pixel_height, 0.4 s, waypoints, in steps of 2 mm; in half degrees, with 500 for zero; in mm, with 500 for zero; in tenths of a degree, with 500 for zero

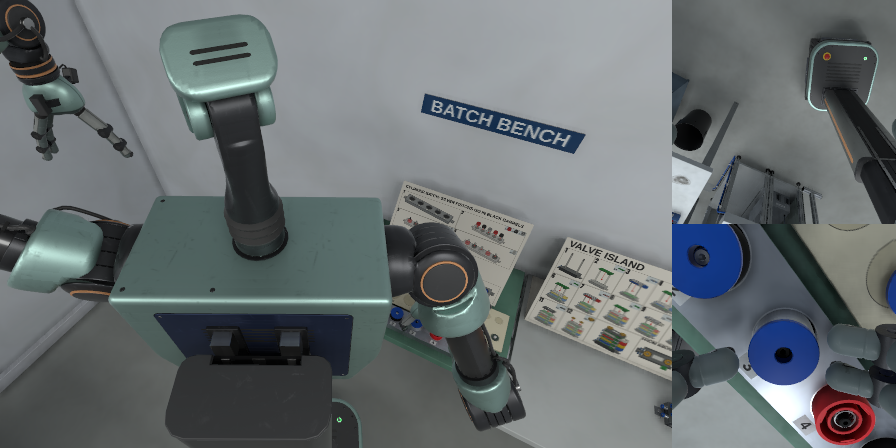R 260 1041 518, -4 100 7, 89 0 46, 46, tips 0 -33 130, 12 30 131, -12 30 130. L -482 436 575, 0 100 0, 100 0 0, 126, tips 0 75 145, 12 -74 147, -12 -74 147. Base. Camera 1882, 1 75 66, 100 -1 0

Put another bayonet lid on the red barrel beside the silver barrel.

R418318428499490499499t500500500i500500500m500500500 L086149723 B500500500
